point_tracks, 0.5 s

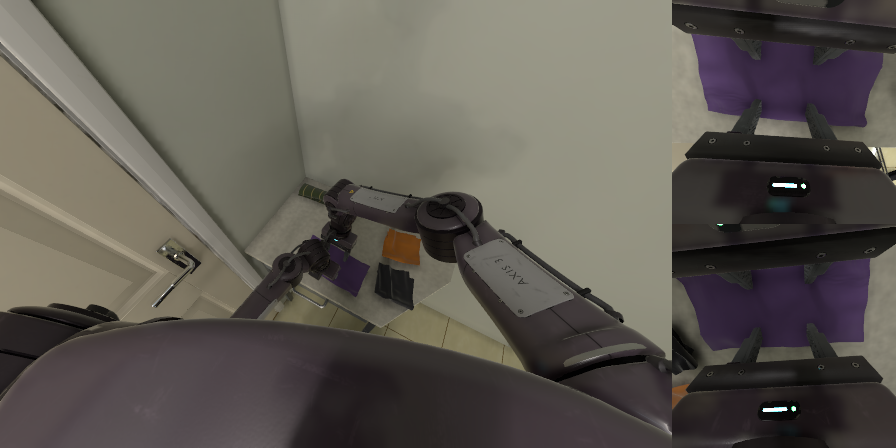R 2 104 802, -8 65 76, -86 -43 28, 64. L -35 159 769, 11 38 92, 86 43 -28, 64. Base. Head 9 57. Camera 1556, 0 -54 -84
0: (338.7, 231.1, 0.711)
1: (345.8, 257.5, 0.791)
2: (325.6, 246.5, 0.814)
10: (318.8, 261.6, 0.658)
11: (335.3, 275.4, 0.757)
12: (314.7, 263.4, 0.780)
base: (0.000, 0.000, 0.000)
head: (0.152, 0.998)

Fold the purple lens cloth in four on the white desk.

0: (338.6, 232.6, 0.719)
1: (345.7, 258.5, 0.799)
2: (325.7, 247.6, 0.822)
10: (318.8, 262.9, 0.665)
11: (335.2, 276.4, 0.764)
12: (314.7, 264.4, 0.787)
